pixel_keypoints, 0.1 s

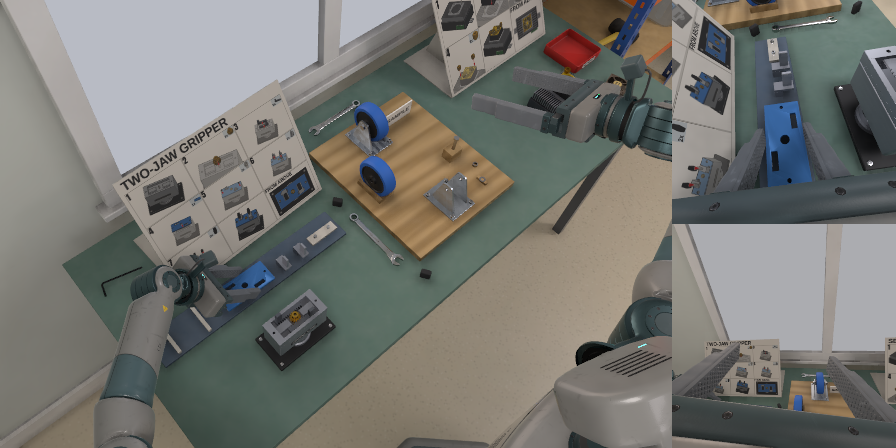R 270 -222 974, -76 -35 54, 65 -46 61, 128. L -198 127 1289, 47 4 88, 65 66 -38, 55. Base. Camera 1212, 4 -53 -85

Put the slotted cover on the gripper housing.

R734324500641320500683276500 L379586453426598458407566456 B500500500
